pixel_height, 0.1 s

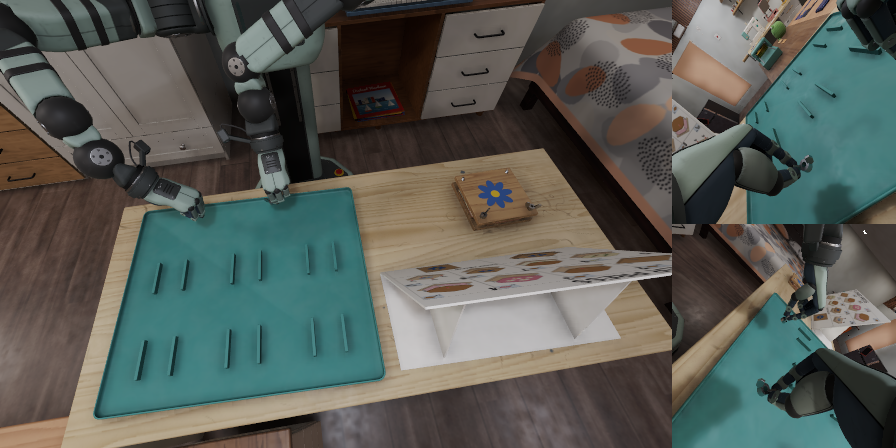R -326 546 364, 1 100 -1, 99 -1 -15, 0, tips 12 32 104, 14 43 105, 6 38 53, -8 35 48. L -154 546 400, 0 100 1, -26 -1 97, 0, tips 12 -32 104, 15 -42 105, 6 -38 53, -8 -35 47. Base. Camera 619, -3 85 52, 100 4 0

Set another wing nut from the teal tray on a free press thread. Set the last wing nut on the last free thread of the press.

R194209090t503510496i502489496m500500500r500500500 L275193090t501491497i501510496m500500500r500500500 B500500500
